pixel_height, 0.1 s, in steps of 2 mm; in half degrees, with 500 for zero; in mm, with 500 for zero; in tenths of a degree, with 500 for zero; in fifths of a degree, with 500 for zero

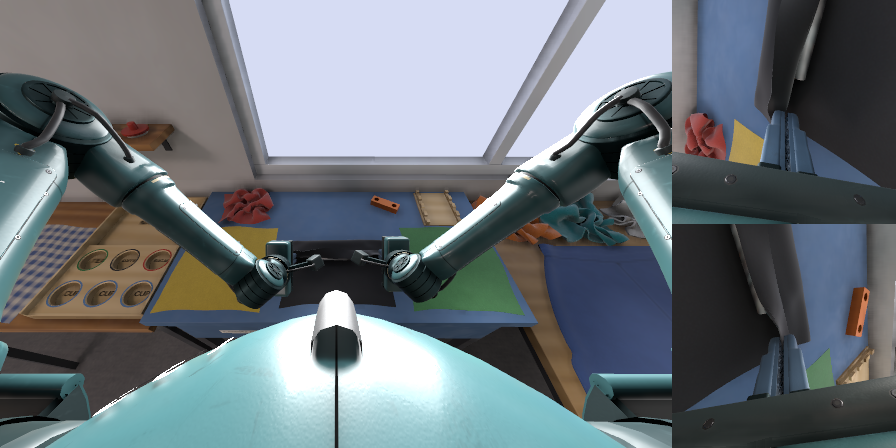R 122 485 320, -4 72 69, 0 -69 72, 3. L -114 489 312, 5 72 69, 0 69 -72, 1. Base. Head 0 49. Camera 1320, 0 75 66, 100 0 0

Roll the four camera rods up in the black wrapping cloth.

R383256417496500500502 L290259415496500500501 B500500500
